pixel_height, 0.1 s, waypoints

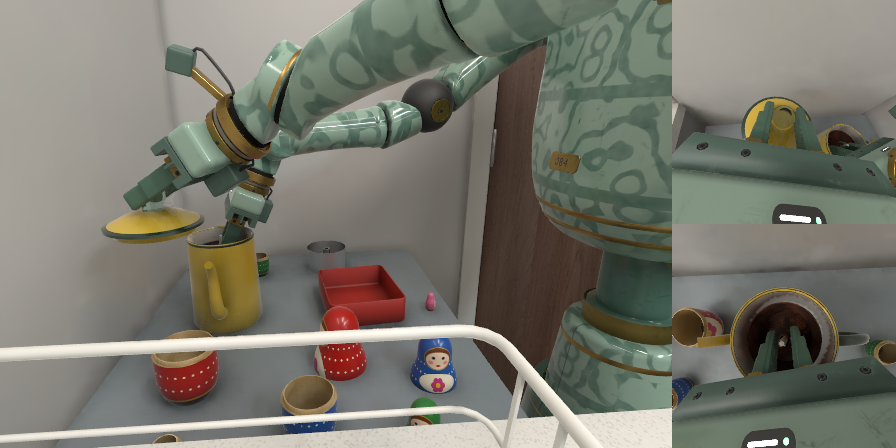R -192 228 605, -41 90 -12, -28 0 96, 19. L -215 89 436, -84 51 18, 21 0 98, 29. Base. Camera 345, 0 28 96, 100 1 0

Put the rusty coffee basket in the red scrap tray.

R221254116500499500490 L149192256500502500493 B500500500
